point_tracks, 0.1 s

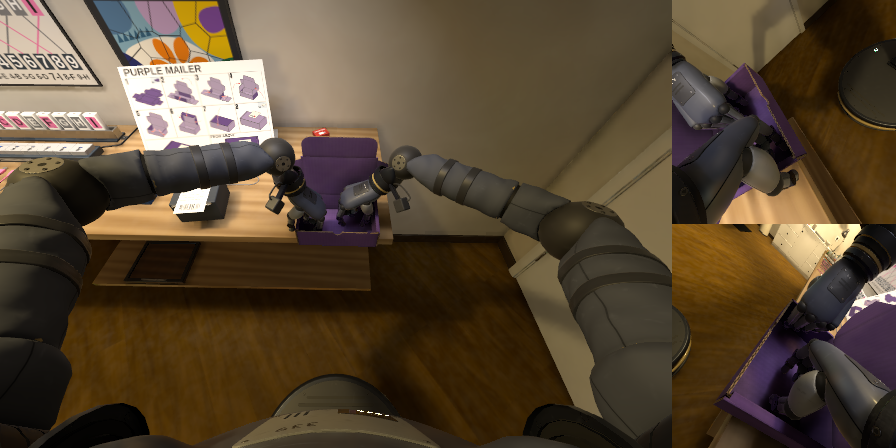R 46 -4 694, -1 61 79, -100 0 -1, 23, tips 15 20 125, 15 73 126, 7 44 75, -10 40 66, -22 39 60. L -88 15 659, -35 57 74, -94 -24 -26, 21, tips 15 -22 124, 16 -70 126, 7 -45 70, -10 -41 62, -22 -40 56. Base. Head 0 52. Camera 1362, 0 -62 -79
0: (354.7, 190.9, 0.599)
1: (359.5, 221.7, 0.695)
2: (344.0, 221.7, 0.694)
3: (0.015, 0.020, 0.125)
4: (0.015, 0.073, 0.126)
5: (0.007, 0.044, 0.075)
6: (-0.010, 0.040, 0.066)
7: (-0.022, 0.039, 0.060)
10: (314.7, 199.5, 0.570)
11: (293.8, 227.0, 0.654)
12: (308.8, 230.6, 0.665)
13: (0.015, -0.022, 0.124)
14: (0.016, -0.070, 0.126)
15: (0.007, -0.045, 0.070)
16: (-0.010, -0.041, 0.062)
17: (-0.022, -0.040, 0.056)
base: (0.000, 0.000, 0.000)
head: (0.001, 0.908)

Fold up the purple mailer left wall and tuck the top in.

0: (355.7, 197.1, 0.613)
1: (358.6, 227.0, 0.707)
2: (347.2, 227.1, 0.707)
3: (0.021, 0.027, 0.124)
4: (0.016, 0.064, 0.124)
5: (0.007, 0.044, 0.074)
10: (315.0, 198.0, 0.570)
11: (294.1, 226.0, 0.654)
12: (309.2, 229.6, 0.664)
13: (0.015, -0.023, 0.124)
14: (0.015, -0.071, 0.126)
15: (0.007, -0.044, 0.072)
16: (-0.010, -0.041, 0.064)
17: (-0.021, -0.039, 0.059)
head: (-0.001, 0.908)
